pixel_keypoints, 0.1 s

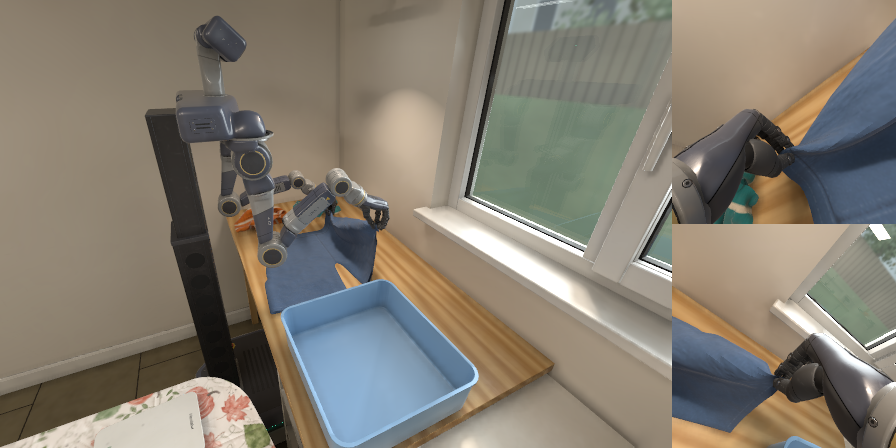R 140 1 1073, 18 83 52, 89 -36 27, 0, tips 16 36 125, 20 50 126, 4 48 125, -12 47 122, -28 49 109. L -25 -57 1476, 19 83 53, -89 37 -27, 1, tips 16 -37 125, 22 -53 126, 4 -53 126, -13 -47 122, -28 -49 109. Base. Camera 1542, 0 -89 -46

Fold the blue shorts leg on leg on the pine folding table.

R534452497536499498541496498t503532485i499482492m501493496r500500500l500500500 L488447498492481500494480497t503469486i497519492m501510495r500500500l501500500 B462500500
